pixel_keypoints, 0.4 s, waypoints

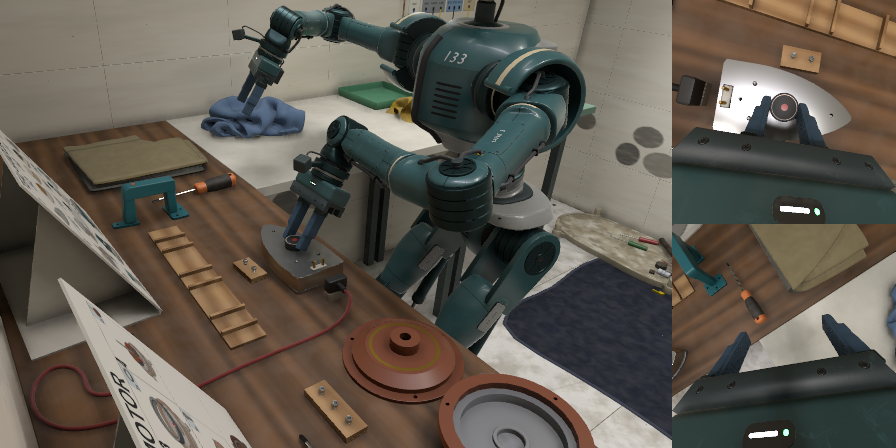R -219 -291 1306, -51 81 30, -26 -47 85, 100. L -73 27 1002, -45 88 13, -59 -40 70, 36. Base. Camera 558, 4 -88 -48

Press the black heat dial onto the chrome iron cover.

R432252500 L489434500450509505470533495 B500500500
